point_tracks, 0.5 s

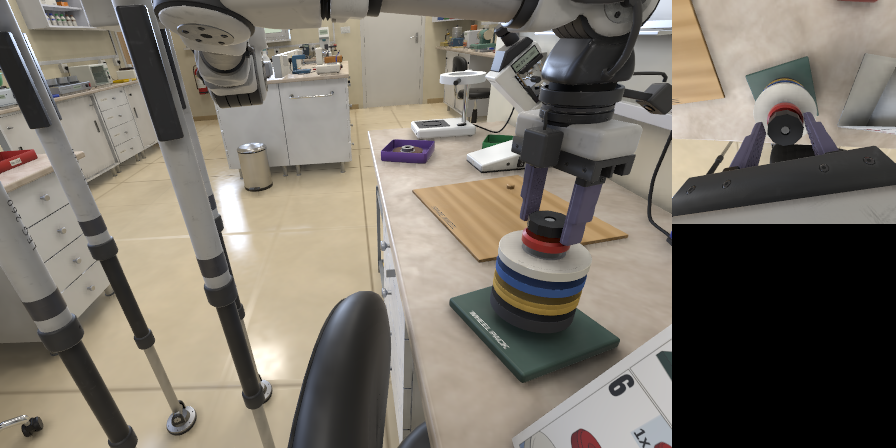R 254 -3 419, 8 88 47, 26 44 -86, 54. Base. Camera 1140, -8 -88 -47
0: (572.7, 117.2, 0.363)
1: (526.3, 207.7, 0.451)
2: (575.0, 234.7, 0.388)
base: (0.000, 0.000, 0.000)

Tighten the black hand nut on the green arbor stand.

0: (572.8, 116.0, 0.362)
1: (514.8, 212.9, 0.439)
2: (586.0, 226.6, 0.398)
